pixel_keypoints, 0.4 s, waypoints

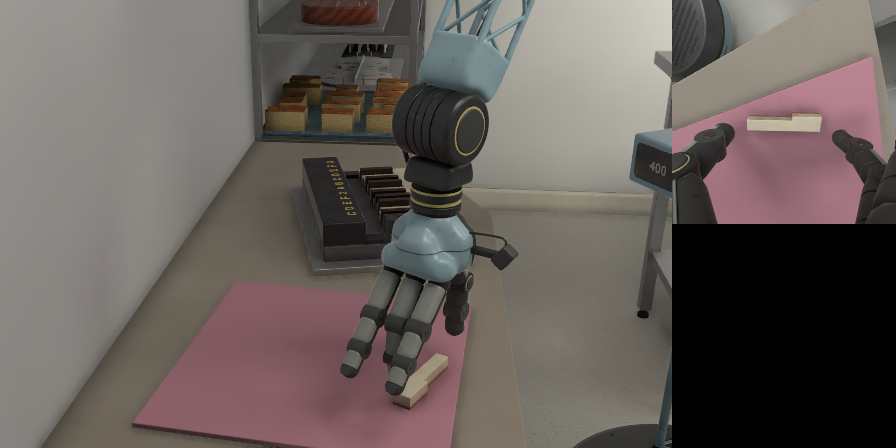R 114 146 1038, -1 93 36, -58 29 -76, 117, tips 0 -71 176, 30 125 157, 0 69 178, -30 125 157. Base. Camera 610, 0 -92 -39

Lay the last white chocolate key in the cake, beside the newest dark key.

R591585517612680517557750515t500499500i500500500m500500500r500500500 B500500500
